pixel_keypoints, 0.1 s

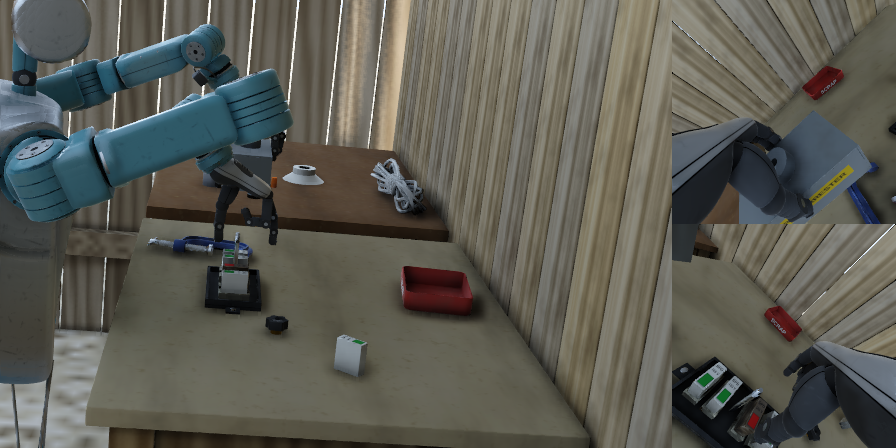R -153 20 1907, -8 96 26, 99 6 11, 52, tips 15 1 125, 15 93 126, 6 44 74. L -168 -141 2182, -10 96 26, -99 -8 -11, 75, tips 15 -3 125, 21 -92 126, 4 -93 125. Camera 1511, 11 -96 -25

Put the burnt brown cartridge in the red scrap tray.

R411426501383525501430530501t500494500i500505500m500500499 L419300500393388500433393500t501467497i499522500m500512499
